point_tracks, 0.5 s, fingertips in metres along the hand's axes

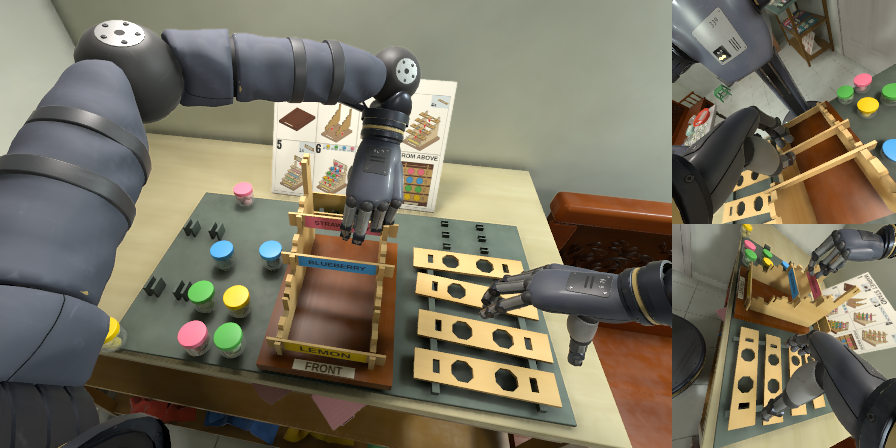R 269 151 460, 0 69 72, -80 -43 42, 96, tips 15 -12 123, 21 106 124, 4 106 125, -13 107 122, -28 104 102. L 27 5 515, -11 70 71, 14 -70 70, 13, tips 15 -33 124, 24 -61 126, 6 -60 125, -10 -41 64, -22 -39 59. Base. Head 22 46. Camera 1374, 0 -69 -72
0: (573.0, 283.3, 0.374)
1: (574.1, 356.9, 0.436)
2: (487.0, 309.1, 0.484)
3 thumb: (0.015, -0.012, 0.123)
4 index: (0.021, 0.106, 0.124)
5 middle: (0.004, 0.106, 0.125)
6 ring: (-0.013, 0.107, 0.122)
7 little: (-0.028, 0.104, 0.102)
10: (366.0, 162.9, 0.430)
11: (353.7, 219.2, 0.527)
12: (351.5, 234.0, 0.504)
13 thumb: (0.015, -0.033, 0.124)
14 index: (0.024, -0.061, 0.126)
15 middle: (0.006, -0.060, 0.125)
16 ring: (-0.010, -0.041, 0.064)
17 little: (-0.022, -0.039, 0.059)
base: (0.000, 0.000, 0.000)
head: (0.385, 0.803)

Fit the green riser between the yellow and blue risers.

0: (572.8, 283.1, 0.374)
1: (573.9, 356.6, 0.436)
2: (486.9, 309.0, 0.485)
4 index: (0.021, 0.106, 0.125)
10: (349.6, 106.1, 0.477)
11: (354.1, 162.1, 0.580)
12: (351.6, 175.0, 0.561)
13 thumb: (0.016, -0.033, 0.124)
15 middle: (0.006, -0.061, 0.125)
16 ring: (-0.010, -0.040, 0.066)
17 little: (-0.021, -0.039, 0.059)
